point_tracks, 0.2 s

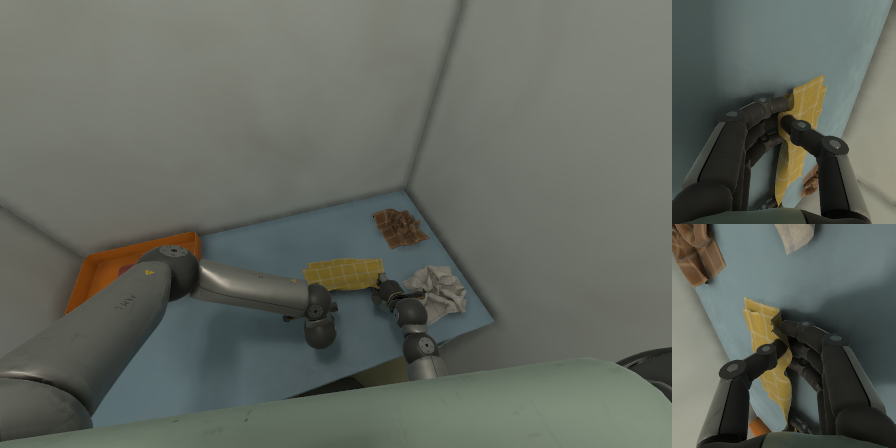R 145 202 809, -13 -5 99, 11 99 7, 0, tips 0 -5 142, 23 5 144, 0 11 147, -23 4 144. L -62 229 788, -11 -6 99, -12 -99 -7, 0, tips 0 5 142, 23 -5 144, 0 -12 147, -23 -4 144. Base. Head -7 52. Camera 1590, 0 -62 -79
0: (391.9, 297.0, 0.690)
1: (378.5, 281.2, 0.808)
2: (379.1, 287.1, 0.809)
3: (0.000, -0.005, 0.142)
4: (0.023, 0.005, 0.144)
5: (0.000, 0.011, 0.147)
6: (-0.023, 0.004, 0.144)
10: (317.2, 309.3, 0.669)
11: (315.3, 291.1, 0.787)
12: (316.2, 297.1, 0.789)
13: (0.000, 0.005, 0.142)
14: (0.023, -0.005, 0.144)
15: (0.000, -0.012, 0.147)
16: (-0.023, -0.004, 0.144)
base: (0.000, 0.000, 0.000)
head: (-0.120, 0.902)

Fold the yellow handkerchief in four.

0: (393.1, 301.6, 0.684)
1: (379.4, 285.1, 0.802)
2: (380.0, 291.0, 0.804)
3: (0.000, 0.000, 0.140)
4: (0.023, 0.004, 0.144)
5: (0.000, 0.003, 0.144)
6: (-0.023, 0.003, 0.144)
10: (317.8, 313.7, 0.663)
11: (315.9, 294.7, 0.782)
12: (316.7, 300.7, 0.783)
13: (0.000, 0.000, 0.140)
15: (0.000, -0.004, 0.144)
head: (-0.117, 0.901)
